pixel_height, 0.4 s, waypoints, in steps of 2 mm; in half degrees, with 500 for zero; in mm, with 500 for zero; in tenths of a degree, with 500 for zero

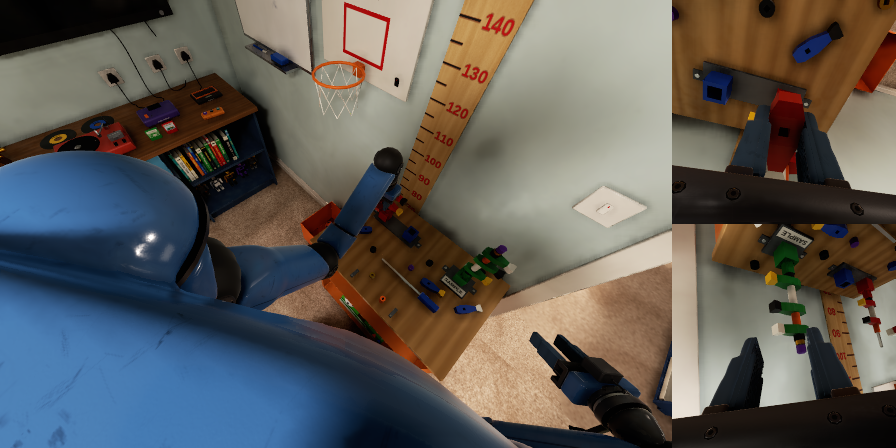R 474 565 44, 8 64 76, -99 0 11, 42. L 164 644 489, 11 99 13, -74 -1 68, 27. Base. Camera 1593, 0 85 53, 100 0 0

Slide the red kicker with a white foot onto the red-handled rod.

R548341514 L391190494505550507473 B500500500
